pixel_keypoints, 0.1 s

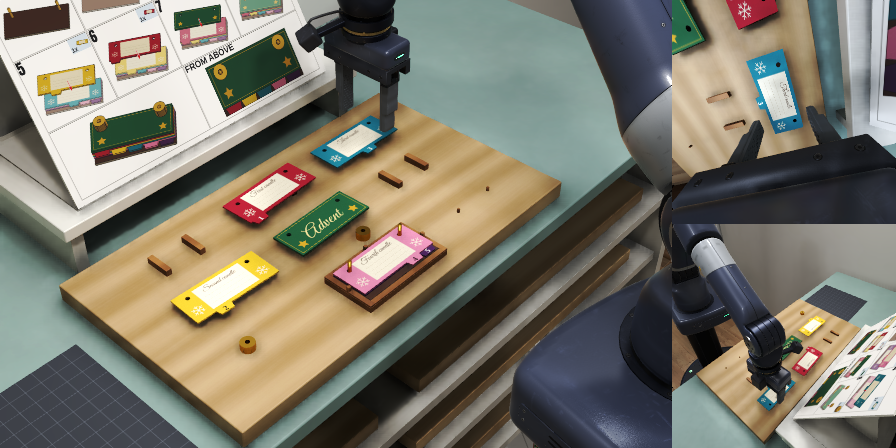R 41 -153 1386, 2 77 64, -72 -43 54, 64. Camera 843, -2 -77 -64

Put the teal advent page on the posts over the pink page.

R529213499552348500507313500
